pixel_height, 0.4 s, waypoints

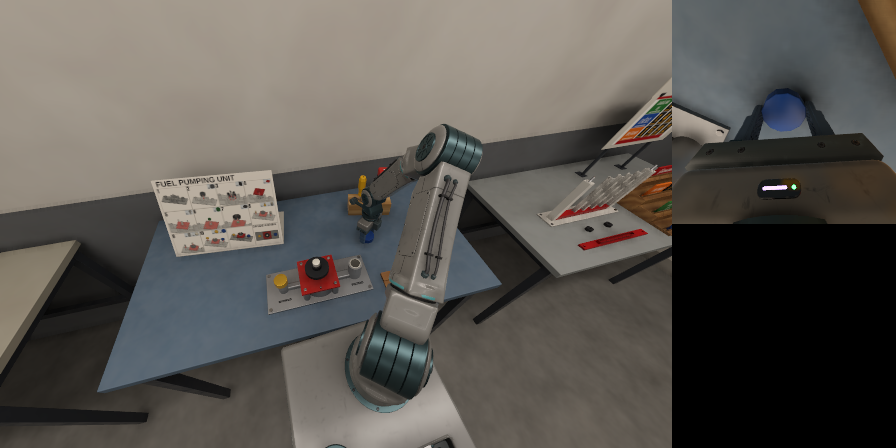R 131 743 589, 0 100 0, 62 0 78, 59. Base. Camera 759, 0 75 66, 100 0 0

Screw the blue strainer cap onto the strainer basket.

R366232049500466500490 B500500500
